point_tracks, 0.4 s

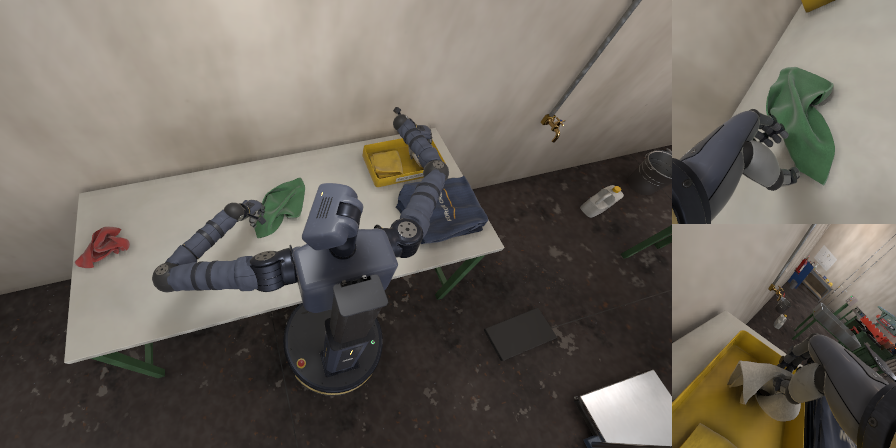R 406 -392 1671, 16 45 88, 94 -33 0, 7, tips 16 37 123, 21 59 125, 4 59 125, -13 56 122, -28 56 110. L -334 -21 1491, -5 51 86, -33 80 -50, 49, tips 15 -15 124, 21 -79 125, 4 -79 125, -13 -79 122, -28 -81 109. Base. Camera 2170, 5 -50 -87
0: (421.2, 123.9, 1.566)
1: (417.0, 142.2, 1.671)
2: (422.4, 140.4, 1.671)
3: (0.016, 0.037, 0.123)
4: (0.021, 0.059, 0.125)
5: (0.004, 0.059, 0.125)
6: (-0.013, 0.056, 0.122)
7: (-0.028, 0.056, 0.110)
10: (252.5, 202.2, 1.388)
11: (253.2, 224.5, 1.473)
12: (260.3, 211.7, 1.508)
13: (0.015, -0.015, 0.124)
14: (0.021, -0.079, 0.125)
15: (0.004, -0.079, 0.125)
16: (-0.013, -0.079, 0.122)
17: (-0.028, -0.081, 0.109)
base: (0.000, 0.000, 0.000)

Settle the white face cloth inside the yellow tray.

0: (424.0, 114.2, 1.522)
1: (418.7, 134.6, 1.624)
2: (422.7, 133.3, 1.626)
3: (0.017, 0.050, 0.119)
4: (0.021, 0.050, 0.122)
5: (0.005, 0.056, 0.124)
6: (-0.013, 0.054, 0.121)
10: (252.5, 202.2, 1.388)
11: (253.2, 224.6, 1.473)
12: (260.3, 211.7, 1.508)
14: (0.021, -0.078, 0.125)
17: (-0.028, -0.082, 0.109)
